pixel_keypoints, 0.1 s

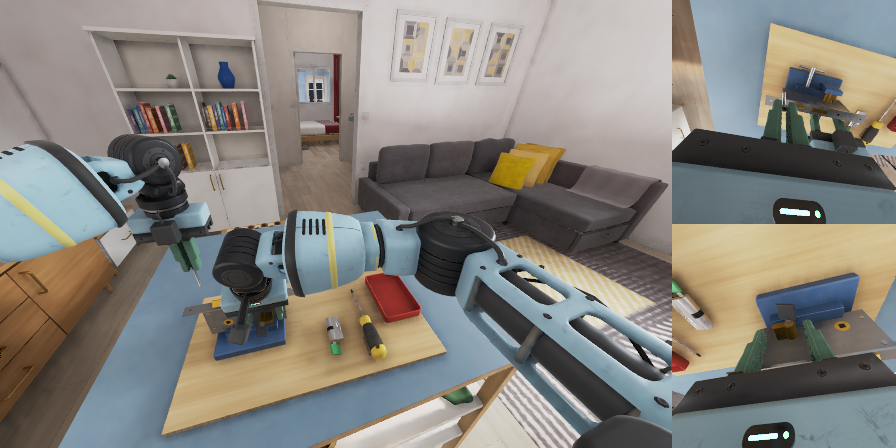R -155 201 489, -6 72 70, -96 14 -22, 52. L -291 80 450, 0 86 51, 97 -13 21, 8. Base. Camera 508, 0 -86 -51

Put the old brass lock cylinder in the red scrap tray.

R419598517445633514412645514 L333478499361556498350559501 B500500500
